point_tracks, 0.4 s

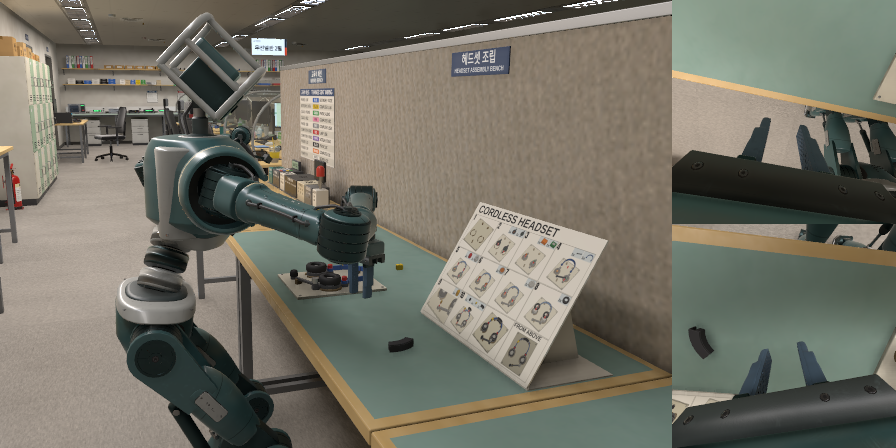R 55 150 1399, 0 98 21, -61 -17 78, 37. L -291 -70 1954, 0 98 21, 31 20 -93, 37. Base. Camera 517, 0 -98 -21
0: (360.0, 237.6, 1.374)
1: (367.6, 292.2, 1.377)
2: (351.5, 286.0, 1.421)
10: (241.9, 163.1, 1.929)
11: (244.6, 202.4, 1.927)
12: (241.6, 199.5, 1.980)
base: (0.000, 0.000, 0.000)

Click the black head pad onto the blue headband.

0: (389.2, 249.9, 1.279)
1: (396.7, 308.8, 1.280)
2: (379.7, 301.4, 1.326)
10: (242.0, 163.1, 1.929)
11: (244.6, 202.4, 1.927)
12: (241.6, 199.5, 1.980)
